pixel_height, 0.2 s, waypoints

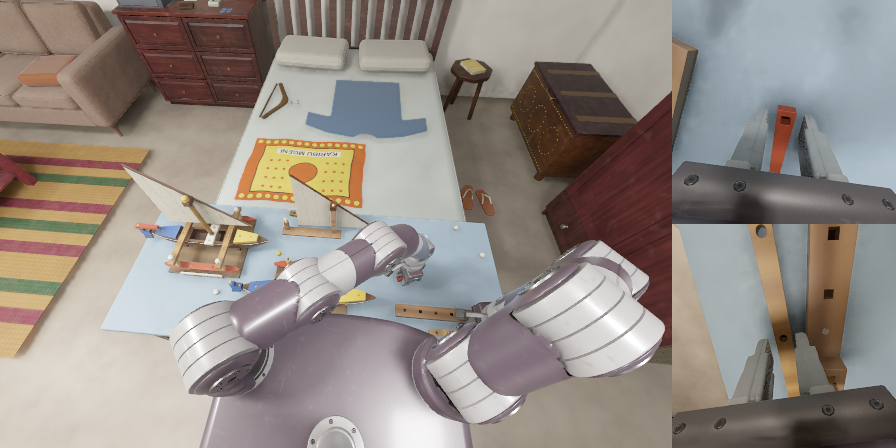R 418 871 176, 0 100 0, -5 0 100, 26. L 233 903 355, -1 100 0, -21 0 98, 35. Base. Head 5 57. Camera 915, 0 84 54, 100 0 0

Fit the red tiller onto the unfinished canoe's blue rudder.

R473328044 L402276013500500499500 B500500500
